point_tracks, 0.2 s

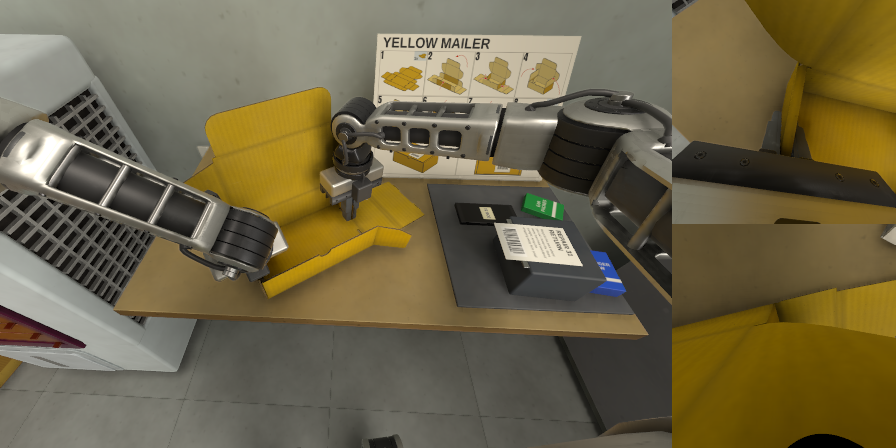R 28 -23 585, -1 64 77, 86 -39 33, 2. L -160 61 508, -27 21 94, 86 -40 33, 9. Base. Head -6 50. Camera 448, 0 -64 -76
0: (351.3, 167.6, 0.493)
1: (343.9, 214.1, 0.582)
2: (352.7, 210.2, 0.589)
10: (246.5, 248.2, 0.395)
11: (256.4, 252.5, 0.513)
12: (241.1, 259.4, 0.503)
base: (0.000, 0.000, 0.000)
head: (-0.106, 0.872)

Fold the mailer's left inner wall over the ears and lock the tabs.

0: (351.4, 167.8, 0.497)
1: (344.5, 214.0, 0.586)
2: (352.4, 210.5, 0.592)
10: (247.7, 249.6, 0.399)
11: (256.4, 250.9, 0.517)
12: (241.6, 257.6, 0.507)
head: (-0.107, 0.872)
